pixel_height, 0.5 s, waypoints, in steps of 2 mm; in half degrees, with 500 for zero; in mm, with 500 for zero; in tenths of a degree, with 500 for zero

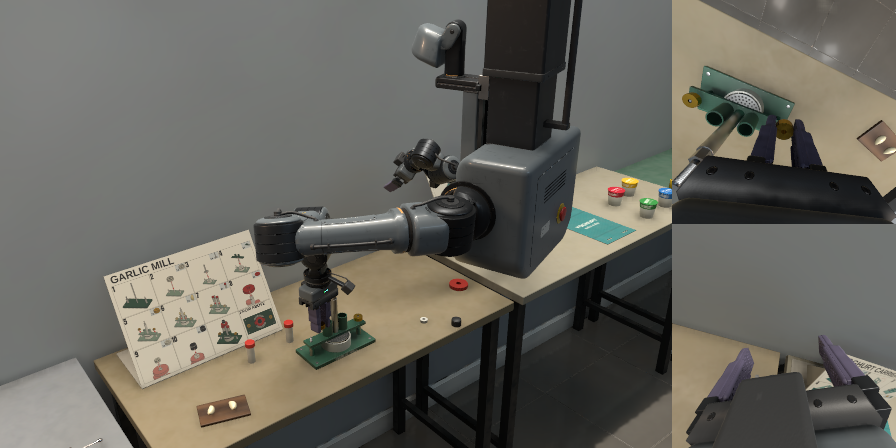R 160 779 1989, -34 58 74, 52 -54 66, 94. L -79 969 1454, 0 100 -1, -66 -1 -75, 24. Base. Camera 1919, -2 43 90, 100 4 0

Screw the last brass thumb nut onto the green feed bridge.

R396174570 L309323465500467501477 B500500500
